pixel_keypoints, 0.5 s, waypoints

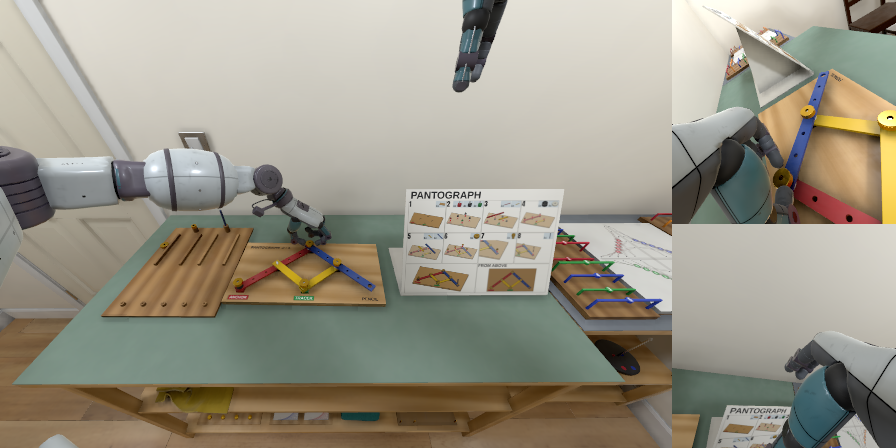R 208 -243 361, 0 78 63, 45 -56 69, 119, tips 21 -14 152, 30 130 154, 6 130 155. L -85 67 747, 0 79 61, -100 1 0, 15, tips 24 -34 133, 26 -83 136, 9 -54 93. Base. Camera 569, 0 -77 -63

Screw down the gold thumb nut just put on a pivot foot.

R661123503625282503629270502t500500500i500500500m500500500 L470486501470531498477527506t500501499i500501499m500500499 B500500500
